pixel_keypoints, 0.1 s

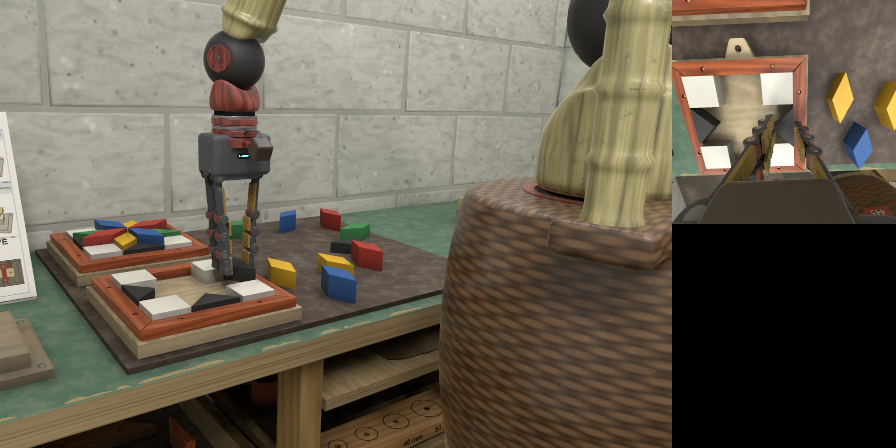R -148 47 835, -4 97 23, 79 -11 60, 29. Base. Camera 1186, 5 -97 -23

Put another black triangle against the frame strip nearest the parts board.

R400432501387554505412549498 B500500500
